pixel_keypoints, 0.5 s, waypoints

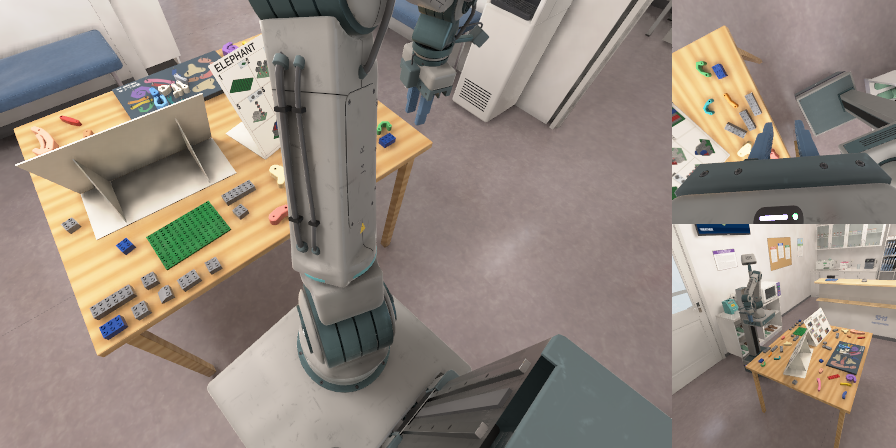R 166 -232 682, 0 53 85, 35 79 -49, 30. Base. Head -44 58. Camera 788, 0 -53 -85

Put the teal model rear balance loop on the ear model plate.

R592250501573322501584344501 B638496467
